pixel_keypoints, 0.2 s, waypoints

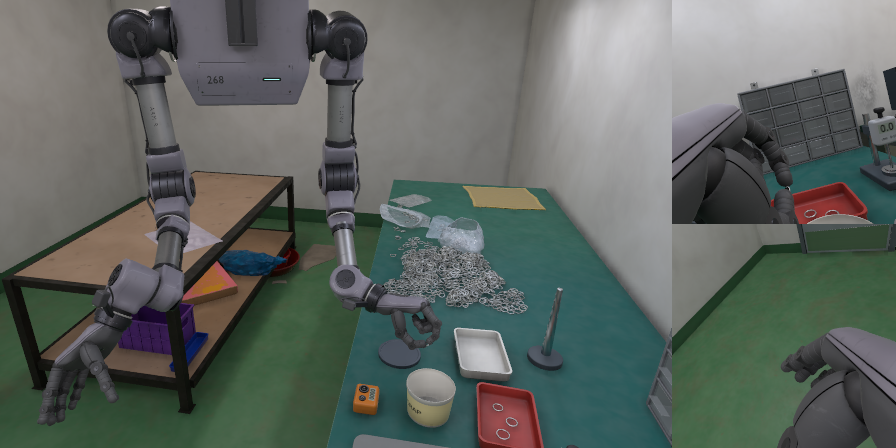R -431 306 763, 27 87 -40, -95 32 4, 96, tips 15 -12 123, 26 105 124, 5 106 125, -16 106 122, -40 102 103. L 193 250 933, 45 86 -23, -82 50 29, 0, tips 15 -37 109, 21 -53 109, 5 -44 69, -11 -41 61, -27 -39 55. Base. Camera 723, 1 -93 -38

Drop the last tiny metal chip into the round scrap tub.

R242666500t500500500 L565603492589684499597678498t500497499i500503499m500500500r500500501l500500500 B500500500
